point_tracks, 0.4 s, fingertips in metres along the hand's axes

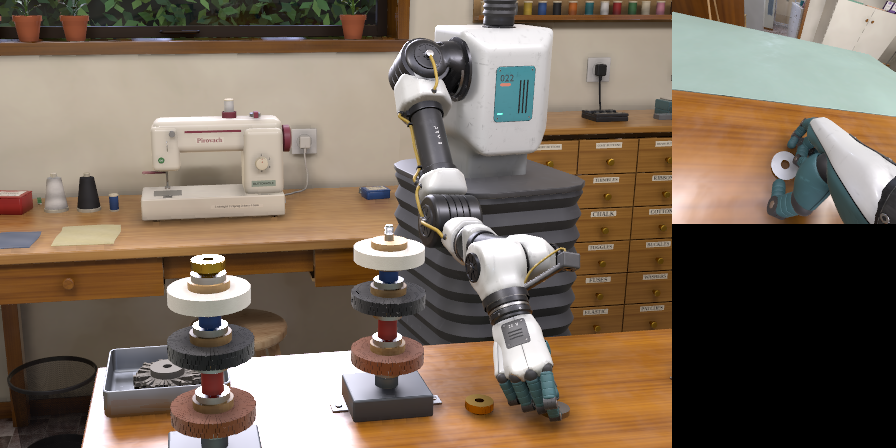R 301 256 1194, 40 90 17, -17 25 -95, 29, tips 16 16 107, 16 78 107, 6 43 74, -10 40 66, -21 39 60. Base. Camera 551, 0 -97 -25
0: (524.3, 333.2, 1.174)
1: (555.2, 402.8, 1.217)
2: (557.7, 419.4, 1.170)
3 thumb: (0.016, 0.016, 0.107)
4 index: (0.016, 0.078, 0.107)
5 middle: (0.006, 0.043, 0.074)
6 ring: (-0.010, 0.040, 0.066)
7 little: (-0.021, 0.039, 0.060)
base: (0.000, 0.000, 0.000)

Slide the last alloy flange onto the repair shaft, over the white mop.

0: (523.8, 335.9, 1.175)
1: (554.8, 405.9, 1.217)
2: (557.1, 421.4, 1.173)
3 thumb: (0.016, 0.021, 0.107)
4 index: (0.017, 0.073, 0.108)
